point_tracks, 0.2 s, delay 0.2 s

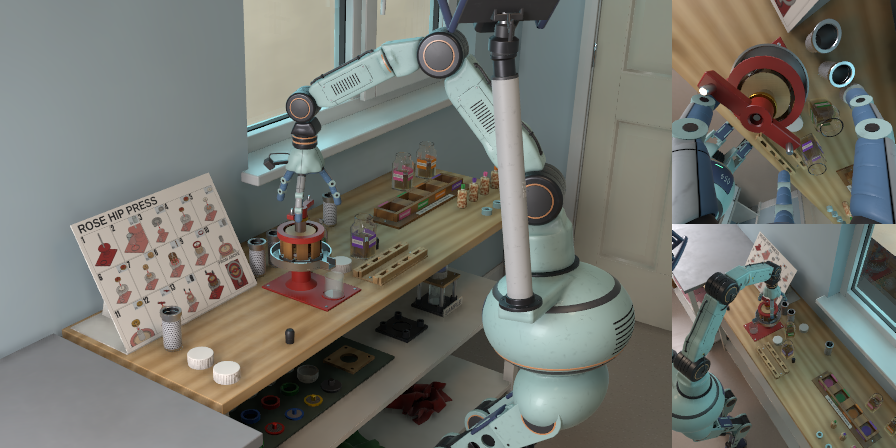R -74 -48 2255, 0 92 39, 17 -39 90, 142, tips 0 -82 146, 71 41 147, -71 41 147. Base. Camera 1041, 1 -92 -39
0: (304.1, 156.4, 2.208)
1: (297.6, 215.8, 2.182)
2: (311.2, 191.2, 2.328)
3: (0.000, -0.082, 0.146)
4: (0.071, 0.041, 0.147)
5: (-0.071, 0.041, 0.147)
base: (0.000, 0.000, 0.000)

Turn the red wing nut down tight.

0: (300.0, 156.0, 2.210)
1: (293.1, 215.3, 2.184)
2: (307.4, 190.8, 2.331)
3: (0.000, -0.083, 0.146)
